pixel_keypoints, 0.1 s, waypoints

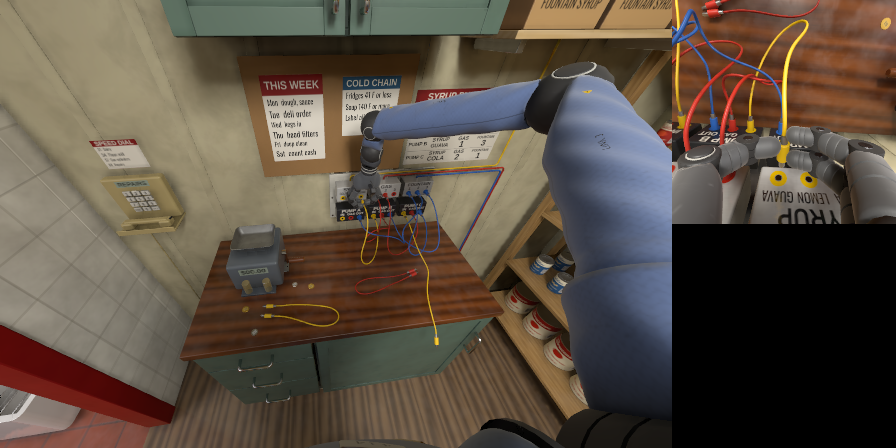R 118 -86 984, -3 64 77, -99 9 -11, 5, tips 0 -15 158, 15 11 160, -15 14 161. Base. Camera 1731, 0 -76 -65

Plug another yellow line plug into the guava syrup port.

R529437504527468503525469504t500517488i500486492m500483490 B500500500
